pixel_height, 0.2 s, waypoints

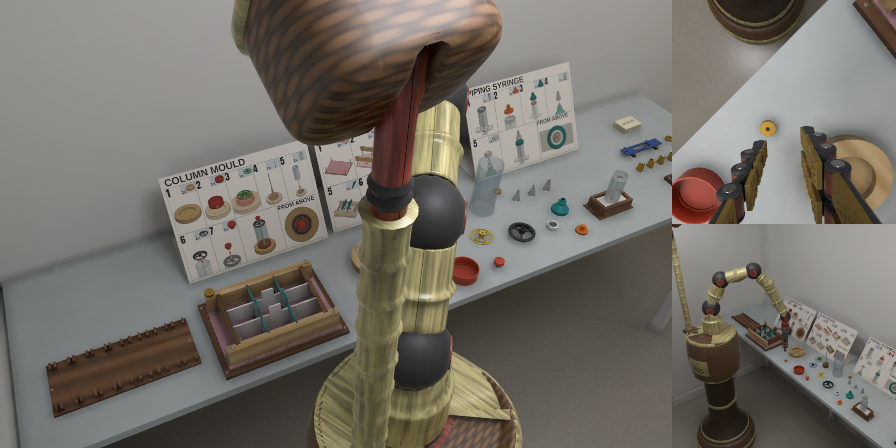R 189 1195 1095, -2 100 0, -96 -2 28, 35. Base. Camera 1317, 0 69 72, 100 0 0

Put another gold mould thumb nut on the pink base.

R414272080500490499500 B500500500
